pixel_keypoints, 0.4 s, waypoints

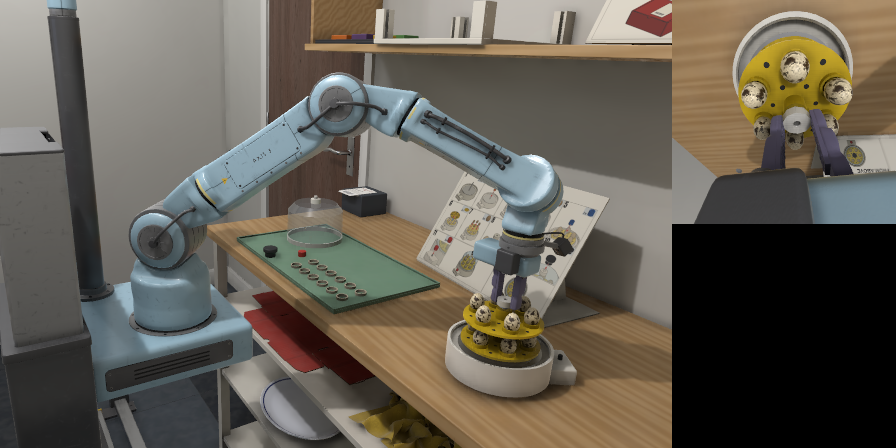R 293 127 892, -4 95 30, -61 -26 75, 26. Base. Camera 514, 4 -95 -30

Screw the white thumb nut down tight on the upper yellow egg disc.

R678512498668622496667608499 B500500500
